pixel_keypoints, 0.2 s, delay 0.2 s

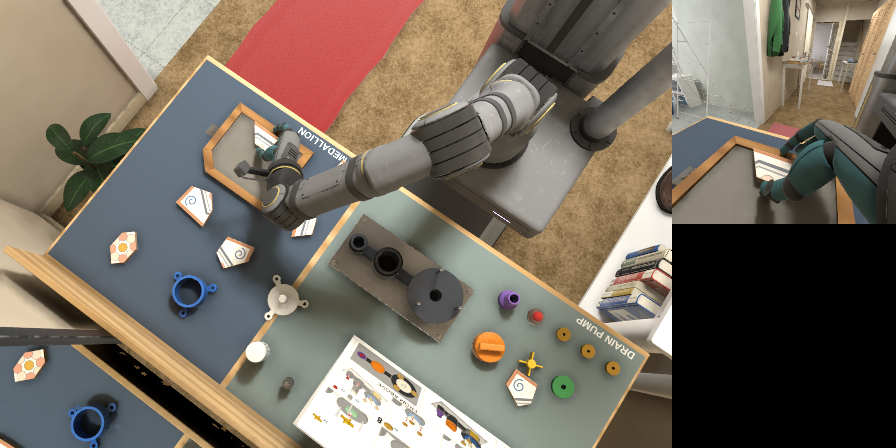R -131 -164 1105, -54 -24 81, 59 -79 16, 28, tips 12 11 105, 13 66 105, 5 38 53. Base. Camera 1075, 0 -20 -98

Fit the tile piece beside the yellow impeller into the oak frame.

R466377449425386453444348455t501492500i500509500m500498506 B500500500
